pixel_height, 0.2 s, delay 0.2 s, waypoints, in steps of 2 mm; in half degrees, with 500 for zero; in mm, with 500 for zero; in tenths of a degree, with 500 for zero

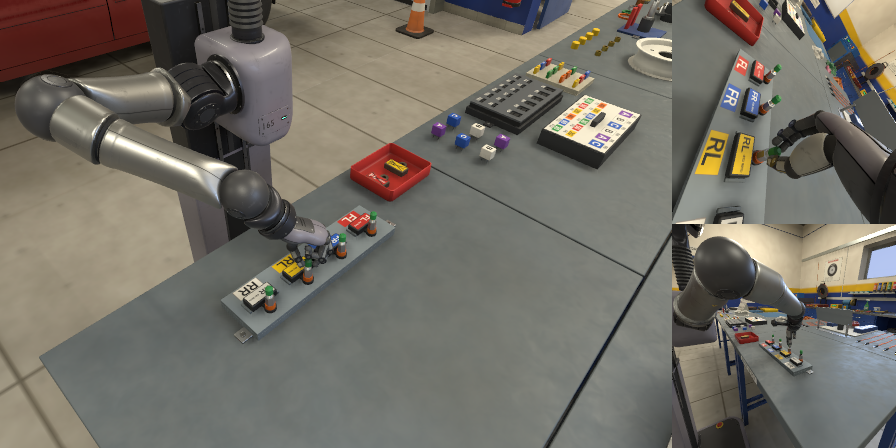R -21 600 558, 1 100 0, 96 -1 27, 12, tips 11 26 104, 20 50 105, 6 51 105, -8 35 49. Base. Camera 1524, 3 68 74, 100 -4 0

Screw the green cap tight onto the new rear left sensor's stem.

R308255467500500500528t501484500i500518500m500517500r500499504 B501501500
